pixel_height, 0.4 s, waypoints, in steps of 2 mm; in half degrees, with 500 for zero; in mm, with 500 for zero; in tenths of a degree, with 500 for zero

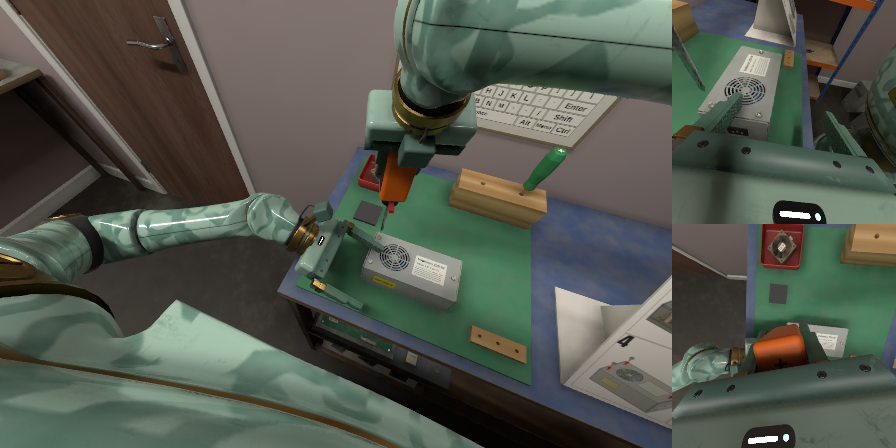R 92 262 286, 3 94 34, 100 1 -9, 42. L 57 442 192, 85 40 -35, -40 4 -92, 109. Base. Camera 1347, 0 82 57, 100 0 0

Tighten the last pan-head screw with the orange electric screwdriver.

R397164542500500500490 L365274449497500504499 B500500500
